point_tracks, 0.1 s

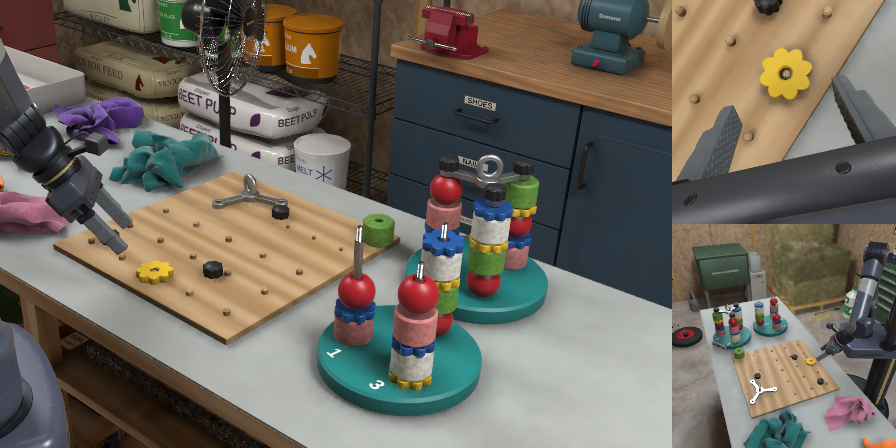R -331 13 1328, 57 69 44, 13 46 -88, 75. Base. Camera 719, 4 -89 -45
0: (65.0, 175.2, 1.275)
1: (122.9, 217.4, 1.369)
2: (117.2, 245.9, 1.286)
base: (0.000, 0.000, 0.000)

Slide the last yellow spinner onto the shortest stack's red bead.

0: (68.1, 178.5, 1.278)
1: (125.7, 220.3, 1.372)
2: (120.2, 249.0, 1.289)
